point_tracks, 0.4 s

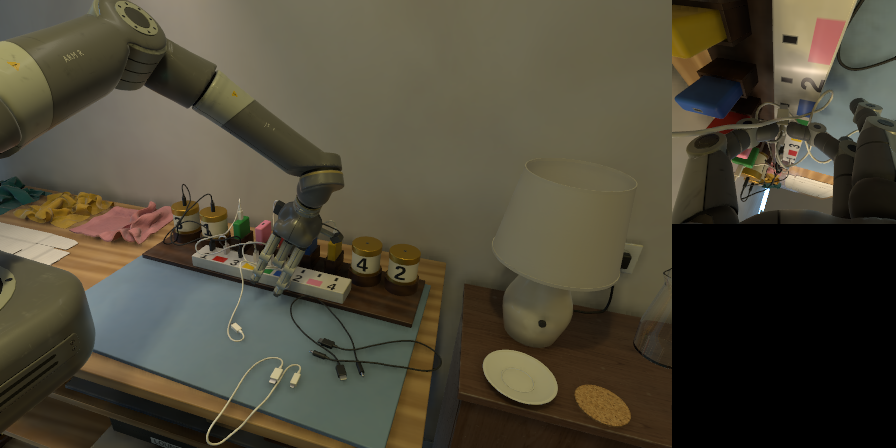R -125 79 1017, -34 64 69, -34 59 -73, 9, tips 0 -19 159, 30 95 177, 0 13 161, -30 95 176. Base. Camera 627, 4 -89 -45
0: (297.9, 223.7, 0.935)
1: (286.8, 251.2, 1.027)
2: (281.7, 258.9, 1.006)
3: (0.000, -0.019, 0.159)
4: (0.030, 0.095, 0.177)
5: (0.000, 0.013, 0.161)
6: (-0.030, 0.095, 0.176)
base: (0.000, 0.000, 0.000)

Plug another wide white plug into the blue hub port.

0: (297.5, 224.1, 0.936)
1: (285.7, 252.8, 1.026)
2: (282.2, 258.0, 1.011)
3: (0.000, -0.010, 0.154)
5: (0.000, 0.001, 0.154)
